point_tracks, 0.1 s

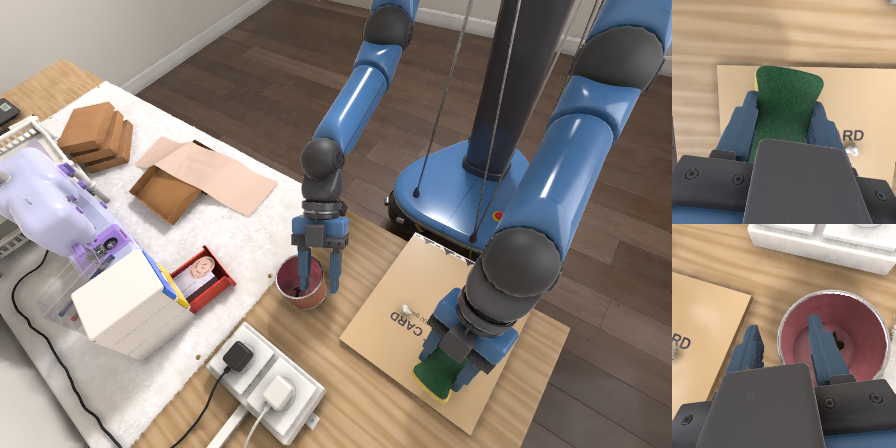R -30 109 633, -3 99 15, -98 -6 20, 46. L 161 211 515, -18 76 62, -68 -55 48, 48. Camera 1382, -14 -55 -82
0: (320.1, 217.8, 0.615)
1: (336.0, 284.3, 0.627)
2: (301.4, 280.9, 0.640)
10: (477.7, 316.8, 0.441)
11: (424.5, 348.2, 0.532)
12: (462.5, 382.1, 0.499)

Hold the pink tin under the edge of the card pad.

0: (320.0, 218.0, 0.616)
1: (325.3, 283.4, 0.631)
2: (311.8, 282.1, 0.636)
10: (477.8, 316.8, 0.441)
11: (425.1, 348.7, 0.531)
12: (461.9, 381.6, 0.499)
